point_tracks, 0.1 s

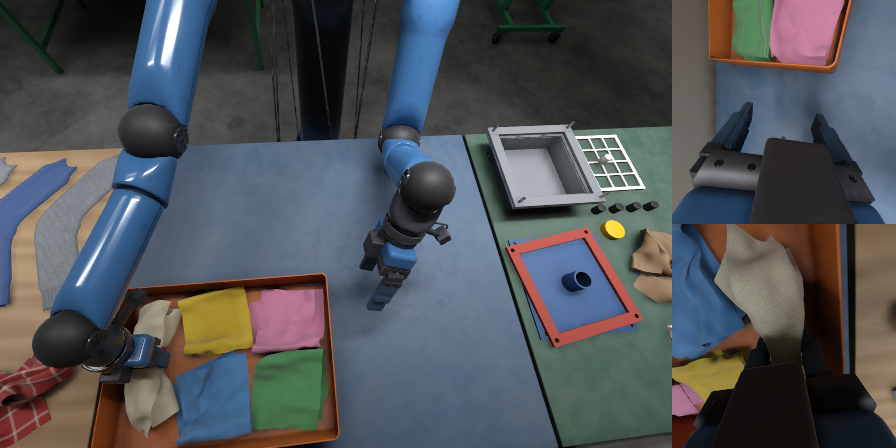R -368 270 596, -5 53 85, -100 2 -7, 43. L 68 113 575, -29 75 59, -7 -64 77, 85. Base. Camera 704, 6 -39 -92
0: (114.2, 349.5, 0.494)
1: (165.5, 358.9, 0.598)
2: (132.0, 360.6, 0.593)
10: (396.9, 236.7, 0.504)
11: (366.5, 261.9, 0.616)
12: (375.6, 305.6, 0.534)
base: (0.000, 0.000, 0.000)

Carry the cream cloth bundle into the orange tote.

0: (115.7, 349.4, 0.499)
1: (165.5, 358.8, 0.603)
2: (133.8, 360.4, 0.598)
